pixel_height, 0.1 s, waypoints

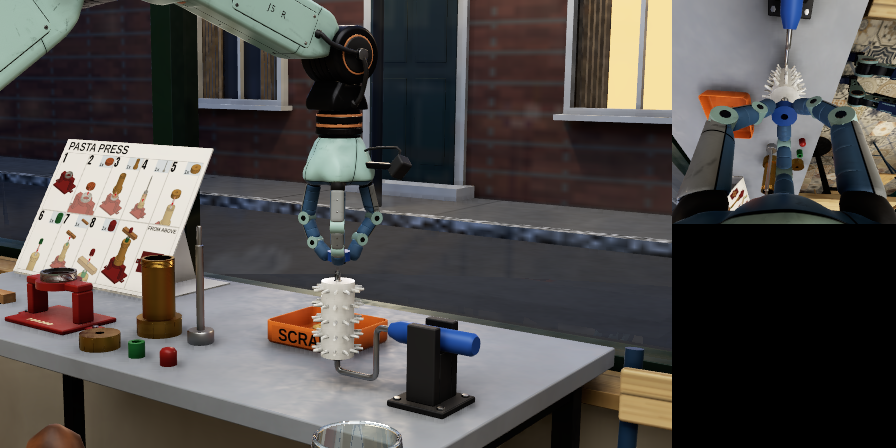R 5 227 1255, 1 100 1, -89 1 -46, 23, tips 0 -19 146, 17 10 146, -17 10 146. Base. Camera 403, 0 15 99, 100 0 0

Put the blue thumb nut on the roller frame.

R338253173500501500486t500512494i485491492m516491491 B500500500
